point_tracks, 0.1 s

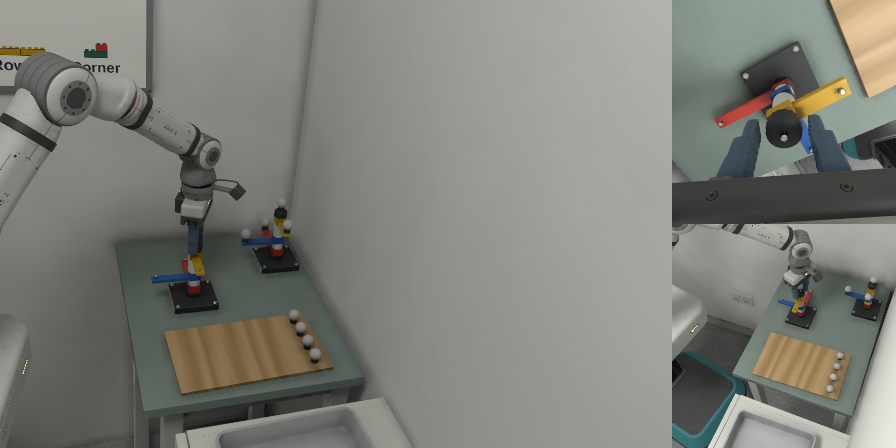R -311 41 1498, -14 86 48, -3 48 -87, 42. Camera 968, 14 -86 -49
0: (196.8, 193.7, 1.440)
1: (197.5, 234.6, 1.525)
2: (191.4, 248.9, 1.471)

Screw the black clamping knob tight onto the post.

0: (196.9, 193.8, 1.440)
1: (195.7, 239.2, 1.508)
2: (193.5, 244.3, 1.489)
